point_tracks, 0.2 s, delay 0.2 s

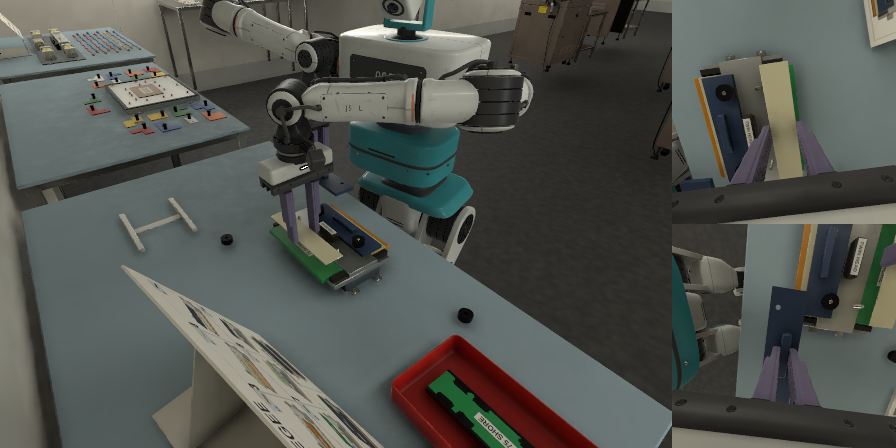R -43 -133 944, 0 81 59, -80 36 -49, 13. L -65 13 779, 4 80 60, -79 39 -47, 39. Base. Camera 1404, 0 -81 -59
0: (316.0, 120.3, 0.873)
1: (323.0, 166.1, 0.952)
2: (311.7, 170.1, 0.936)
10: (296.9, 177.0, 0.707)
11: (290.1, 235.3, 0.765)
12: (314.7, 223.5, 0.793)
base: (0.000, 0.000, 0.000)

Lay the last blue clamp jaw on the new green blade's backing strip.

0: (316.2, 120.0, 0.872)
1: (320.9, 166.6, 0.948)
2: (314.0, 169.0, 0.938)
10: (298.0, 186.2, 0.721)
11: (291.9, 241.9, 0.781)
12: (313.9, 231.6, 0.805)
